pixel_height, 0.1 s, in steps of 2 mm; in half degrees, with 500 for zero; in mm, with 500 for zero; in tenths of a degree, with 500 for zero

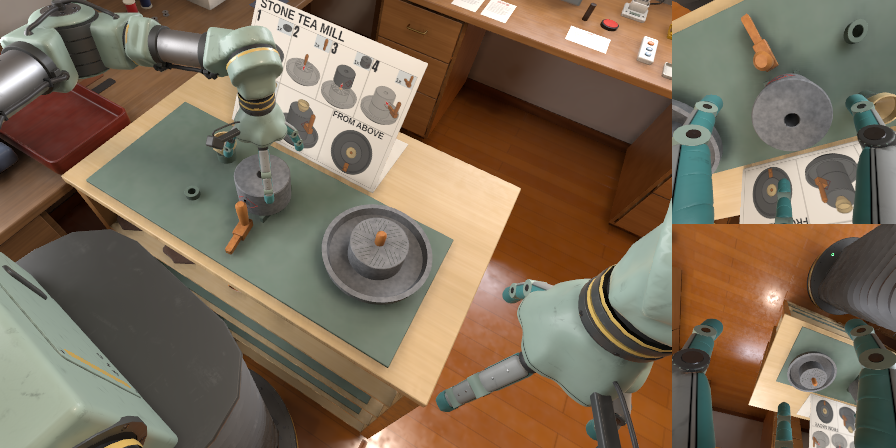R 210 399 92, 0 100 0, -77 0 64, 142, tips 0 -82 147, 71 41 147, -71 41 147. L -99 610 528, 1 100 1, -94 0 34, 142, tips 0 82 147, 71 -41 147, -71 -41 146. Base. Camera 1525, 6 84 54, 100 -7 0

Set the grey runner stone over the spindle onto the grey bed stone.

R519369563500500500500 L260163454499498500500t500499500i499501500m500500500 B500500500
